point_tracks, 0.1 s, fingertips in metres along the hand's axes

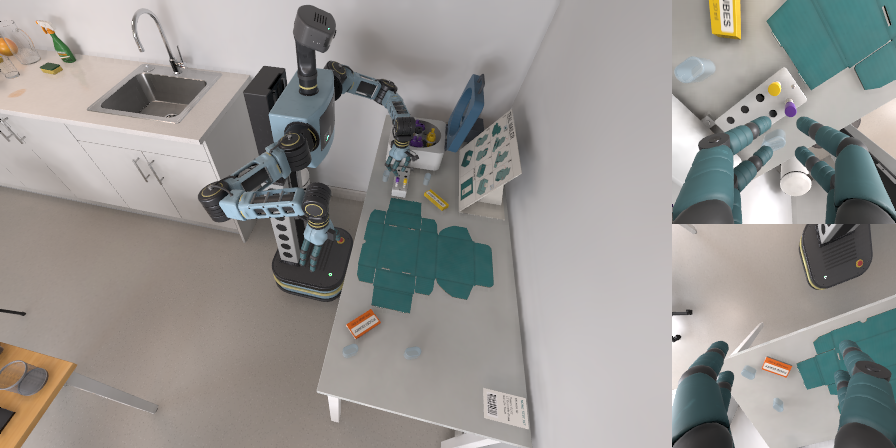R -46 76 984, 1 61 79, 56 -65 50, 112, tips 19 -66 131, 19 66 131, -19 66 131, -19 -66 131. L 264 -239 1416, 1 61 79, -77 51 -39, 25, tips 19 20 131, 19 -21 131, -19 -20 131, -19 20 131. Base. Camera 1094, -1 -61 -79
0: (317.7, 223.9, 0.889)
1: (306.5, 263.8, 0.951)
2: (332.2, 233.5, 1.017)
3 thumb: (0.019, -0.066, 0.131)
4 index: (0.019, 0.066, 0.131)
5 middle: (-0.019, 0.066, 0.131)
6 ring: (-0.019, -0.066, 0.131)
10: (399.9, 145.9, 1.321)
11: (392.1, 170.2, 1.407)
12: (399.4, 165.6, 1.425)
13 thumb: (0.019, 0.020, 0.131)
14 index: (0.019, -0.021, 0.131)
15 middle: (-0.019, -0.020, 0.131)
16 ring: (-0.019, 0.020, 0.131)
base: (0.000, 0.000, 0.000)

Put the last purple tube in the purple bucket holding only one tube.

0: (317.8, 223.7, 0.889)
1: (306.5, 263.7, 0.951)
2: (332.2, 233.4, 1.017)
10: (398.9, 147.5, 1.318)
11: (391.2, 171.9, 1.404)
12: (398.5, 167.3, 1.421)
14 index: (0.019, -0.021, 0.132)
16 ring: (-0.019, 0.021, 0.131)
